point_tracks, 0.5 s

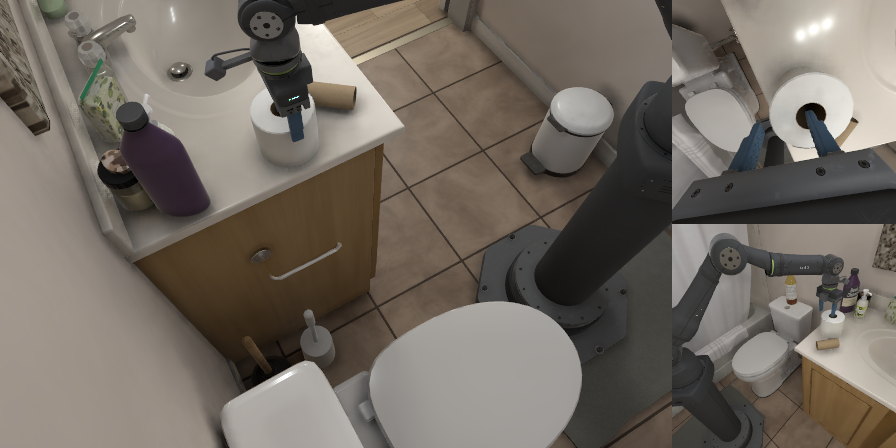R -77 -174 849, 5 47 88, -40 -80 45, 60. Camera 1612, -4 -47 -88
0: (277.7, 63.9, 0.744)
1: (297.2, 135.2, 0.831)
2: (279.7, 101.0, 0.867)

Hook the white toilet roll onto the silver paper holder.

0: (280.2, 76.9, 0.766)
1: (298.8, 144.9, 0.854)
2: (281.7, 111.2, 0.890)
